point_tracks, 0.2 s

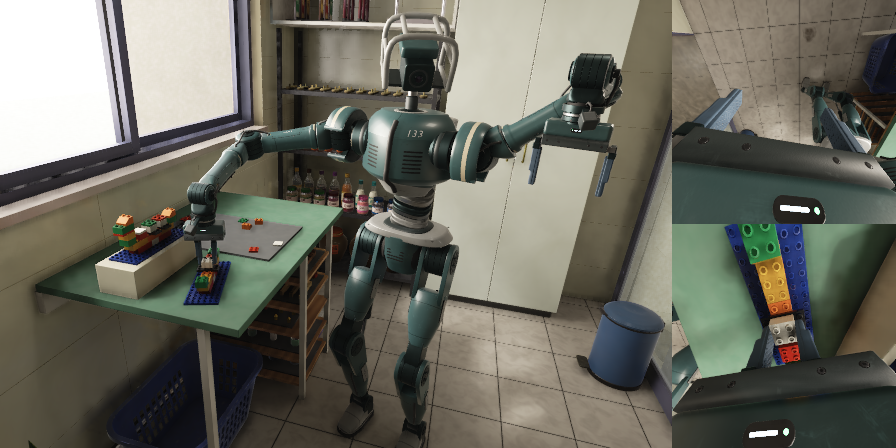R -386 107 1308, -3 92 38, -100 0 -9, 30. L 452 -80 859, -4 93 37, -83 -24 51, 110. Base. Camera 679, 4 -93 -37
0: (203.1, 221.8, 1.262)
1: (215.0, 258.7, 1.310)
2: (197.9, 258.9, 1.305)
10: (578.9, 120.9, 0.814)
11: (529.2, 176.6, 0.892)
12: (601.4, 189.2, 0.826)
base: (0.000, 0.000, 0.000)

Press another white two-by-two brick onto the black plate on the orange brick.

0: (203.2, 223.6, 1.264)
1: (213.4, 260.4, 1.312)
2: (199.7, 260.6, 1.308)
10: (578.9, 120.9, 0.814)
11: (529.2, 176.6, 0.892)
12: (601.4, 189.1, 0.826)
